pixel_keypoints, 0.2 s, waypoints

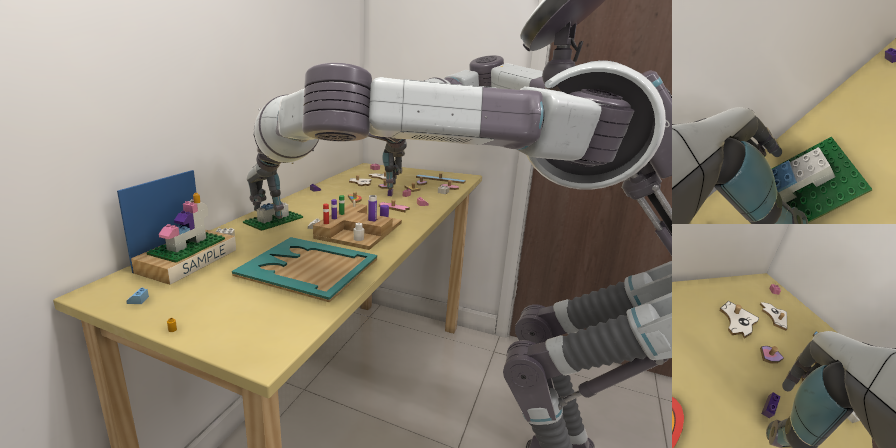R 200 -151 1600, 1 94 33, 29 -32 90, 29, tips 22 24 154, 22 92 155, 9 55 93. L -207 -46 1355, 9 92 39, 71 22 -67, 56, tips 23 -8 154, 21 -114 156, 8 -54 88. Base. Camera 461, -1 -94 -34

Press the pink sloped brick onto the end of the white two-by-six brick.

R556386500553437503556433497t500500500i500500500m500500500 L425418500442479494422470506t499520498i501487497m500500505 B500500500
